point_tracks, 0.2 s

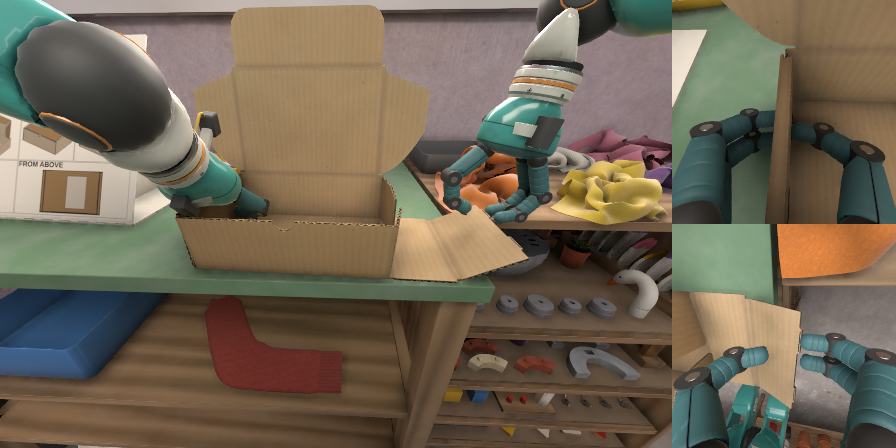R 197 -10 348, -19 87 45, 98 16 9, 30, tips 0 -24 129, 12 23 131, -12 23 131. L -159 -17 386, -4 29 95, 99 12 0, 6, tips 0 15 129, 12 -9 131, -12 -8 131. Base. Head 0 29. Camera 1039, 0 -88 -47
0: (521.4, 124.9, 0.294)
1: (459.5, 212.5, 0.346)
2: (493.0, 218.5, 0.351)
3: (0.000, -0.024, 0.129)
4: (0.012, 0.023, 0.131)
5: (-0.012, 0.023, 0.131)
10: (192.9, 175.1, 0.271)
11: (240.4, 213.3, 0.386)
12: (223.6, 211.2, 0.386)
13: (0.000, 0.015, 0.129)
14: (0.012, -0.009, 0.131)
15: (-0.012, -0.008, 0.131)
base: (0.000, 0.000, 0.000)
head: (0.000, 0.498)

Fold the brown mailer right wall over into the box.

0: (522.0, 130.2, 0.292)
1: (459.2, 217.4, 0.344)
2: (493.1, 223.6, 0.348)
3: (0.000, -0.024, 0.130)
4: (0.012, 0.023, 0.130)
5: (-0.012, 0.024, 0.130)
10: (195.5, 196.3, 0.280)
11: (239.6, 223.2, 0.396)
12: (227.0, 221.7, 0.396)
13: (0.000, 0.012, 0.127)
14: (0.012, -0.003, 0.129)
15: (-0.012, -0.004, 0.130)
